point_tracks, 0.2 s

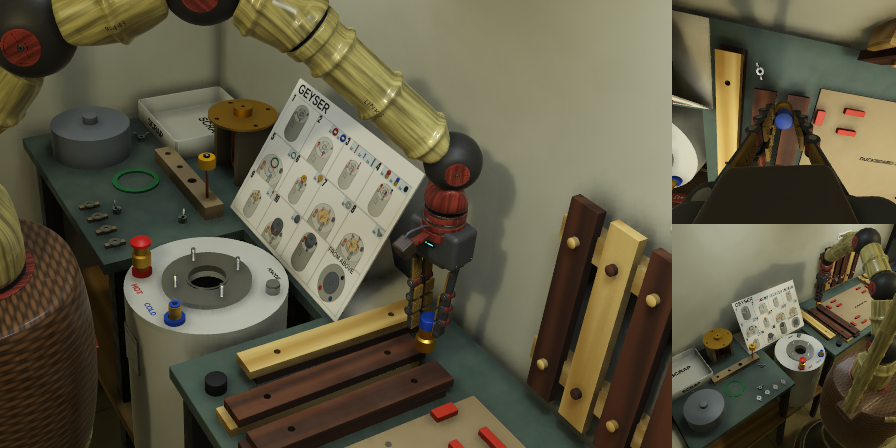R 145 146 1404, -6 84 54, 69 42 -58, 28. Base. Camera 986, 7 -84 -54
0: (437.9, 253.7, 1.340)
1: (416.8, 310.0, 1.418)
2: (440.0, 325.0, 1.390)
base: (0.000, 0.000, 0.000)

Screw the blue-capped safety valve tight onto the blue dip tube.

0: (402.7, 243.6, 1.345)
1: (381.5, 303.1, 1.416)
2: (406.1, 312.3, 1.401)
